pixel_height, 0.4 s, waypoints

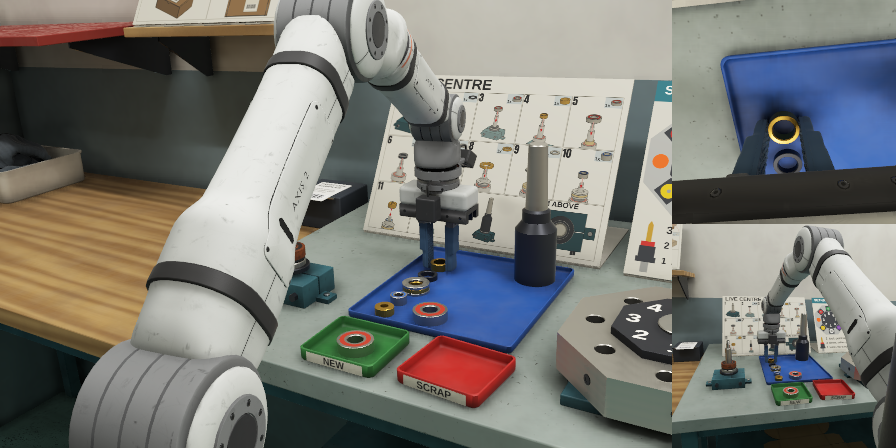R 135 428 1043, 0 100 0, 83 0 -55, 28. Base. Camera 446, -2 32 95, 100 6 0

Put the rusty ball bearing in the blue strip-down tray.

R438259019500500500515
